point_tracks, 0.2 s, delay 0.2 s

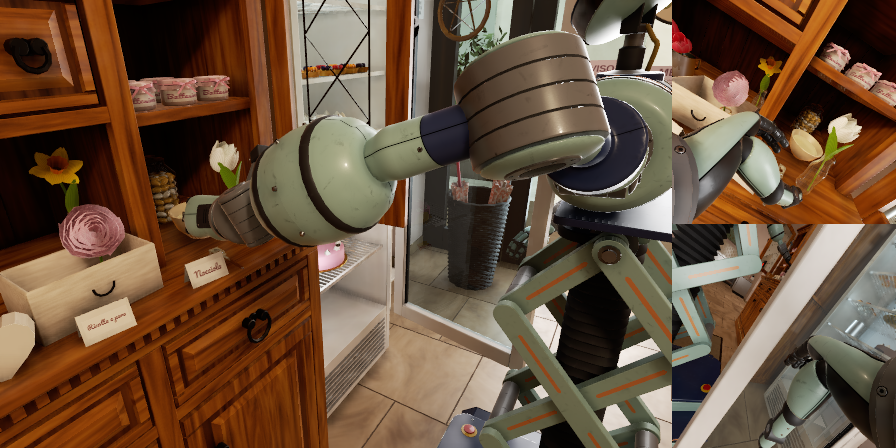R 633 114 1393, -35 92 18, -84 -22 -50, 96, tips 15 -12 123, 19 101 126, 4 106 126, -12 107 122. L -182 -17 711, 12 6 99, 99 1 -12, 60, tips 15 -9 124, 24 -84 125, 7 -84 125, -10 -40 66. Camera 1296, -3 -92 -38
0: (541.1, 224.3, 1.371)
1: (535.5, 260.5, 1.422)
2: (514.3, 254.2, 1.364)
3: (0.015, -0.012, 0.123)
4: (0.019, 0.101, 0.126)
5: (0.004, 0.106, 0.126)
6: (-0.012, 0.107, 0.122)
10: (195.8, 205.7, 0.592)
11: (250.3, 213.1, 0.706)
12: (205.0, 212.6, 0.716)
13: (0.015, -0.009, 0.124)
14: (0.024, -0.084, 0.125)
15: (0.007, -0.084, 0.125)
16: (-0.010, -0.040, 0.066)

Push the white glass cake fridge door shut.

0: (529.4, 232.5, 1.312)
1: (523.8, 270.0, 1.363)
2: (499.3, 262.5, 1.312)
4: (0.022, 0.108, 0.123)
10: (195.4, 205.9, 0.591)
11: (250.0, 213.2, 0.706)
12: (204.8, 212.6, 0.715)
15: (0.006, -0.084, 0.125)
16: (-0.010, -0.040, 0.065)
